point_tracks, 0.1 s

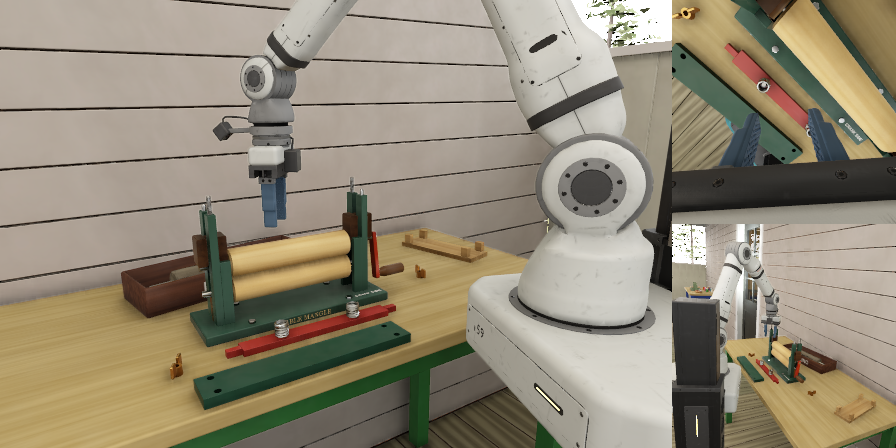R -103 -13 792, 2 97 24, 16 -24 96, 46. Base. Camera 390, -2 -97 -24
0: (271.0, 144.2, 0.762)
1: (268.8, 219.8, 0.760)
2: (279.9, 211.0, 0.823)
base: (0.000, 0.000, 0.000)

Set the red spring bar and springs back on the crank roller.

0: (284.5, 164.7, 0.768)
1: (286.1, 239.8, 0.766)
2: (289.6, 229.4, 0.830)
